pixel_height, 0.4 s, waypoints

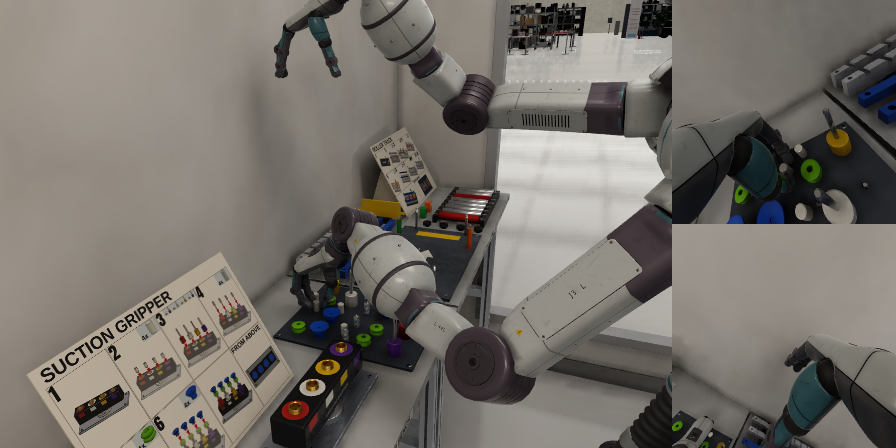R -70 88 1226, 0 100 0, -91 0 42, 119, tips 21 -14 152, 30 130 154, 6 130 155. L -73 643 1125, 1 100 0, 94 -1 -34, 14, tips 22 -41 153, 34 -75 155, 9 -75 155. Base. Camera 670, -1 36 93, 100 4 0

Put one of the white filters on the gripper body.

R306069582 L316300028500500500491t500499500i500509500m500509500
